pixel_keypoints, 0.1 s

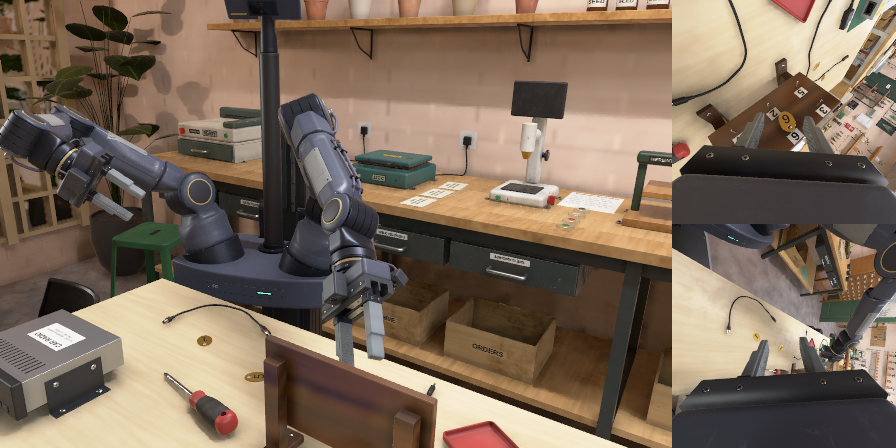R -386 -38 1019, 81 55 17, 58 -74 -34, 44. L 32 175 704, 5 81 -58, 52 -52 -68, 56. Camera 516, 1 -95 -30

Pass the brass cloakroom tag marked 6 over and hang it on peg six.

R239414500 L531553529555650534523682531
